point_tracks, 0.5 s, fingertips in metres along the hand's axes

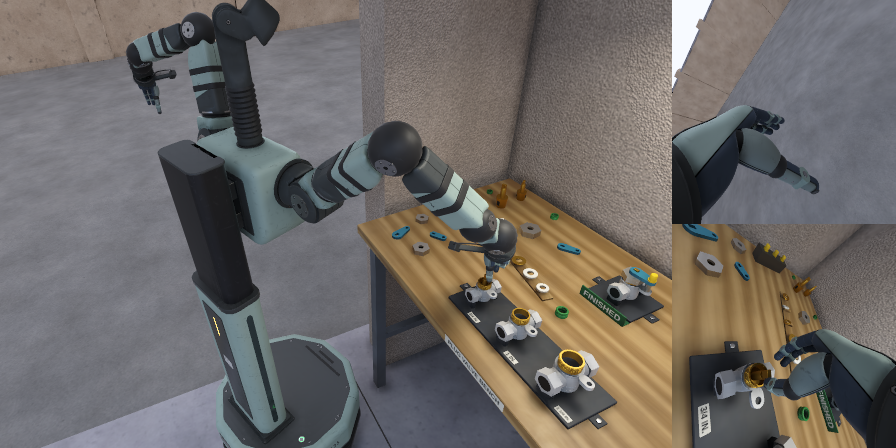R 366 114 1029, 7 82 57, 49 -53 69, 26, tips 12 20 104, 20 58 106, 6 59 105, -8 34 56. L -613 -404 1504, 5 80 60, 42 53 -74, 81, tips 13 10 103, 18 -89 104, 3 -89 105, -11 -90 102. Base. Camera 810, -7 -81 -58
0: (497.9, 230.2, 0.961)
1: (488.1, 277.4, 1.013)
2: (492.8, 265.5, 1.045)
3 thumb: (0.012, 0.020, 0.104)
4 index: (0.020, 0.058, 0.106)
5 middle: (0.006, 0.059, 0.105)
6 ring: (-0.008, 0.034, 0.056)
10: (145.9, 70.2, 1.432)
11: (158.4, 110.3, 1.467)
12: (155.0, 100.7, 1.541)
13 thumb: (0.013, 0.010, 0.103)
14 index: (0.018, -0.089, 0.104)
15 middle: (0.003, -0.089, 0.105)
16 ring: (-0.011, -0.090, 0.102)
base: (0.000, 0.000, 0.000)

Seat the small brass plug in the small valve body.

0: (496.9, 229.4, 0.963)
1: (487.2, 276.4, 1.016)
2: (491.9, 264.7, 1.048)
3 thumb: (0.014, 0.021, 0.105)
10: (145.8, 70.2, 1.432)
11: (158.3, 110.4, 1.467)
12: (154.9, 100.8, 1.541)
